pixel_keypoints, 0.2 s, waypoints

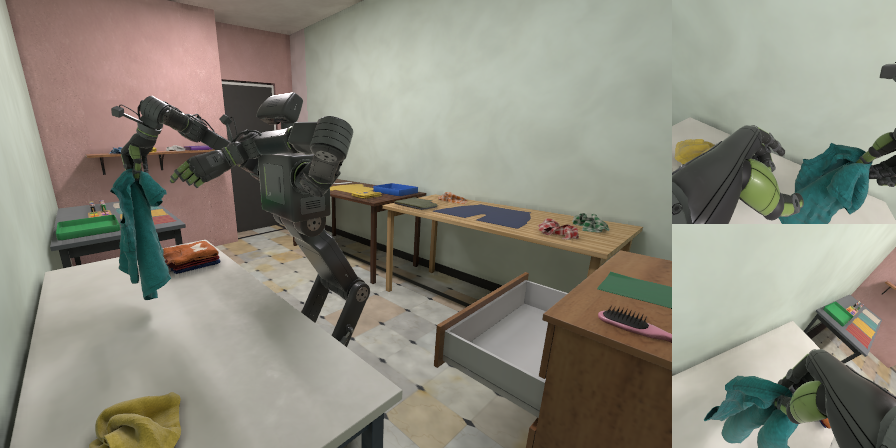R -641 -150 1036, 3 100 5, -88 0 47, 0, tips 13 39 124, 22 51 126, 2 50 125, -12 47 121, -28 49 110. L -443 -135 957, -78 44 45, 38 -25 89, 39, tips 15 -10 124, 15 -84 126, 6 -44 74, -10 -40 66, -22 -39 60. Base. Camera 1370, -2 -96 -27

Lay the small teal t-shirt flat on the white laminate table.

R295372500299429500296429501t507539478i496475488m504489494l500500500 L373397500358428504340432496t500500500i500500500m500500500r500500500l500500500 B500500500
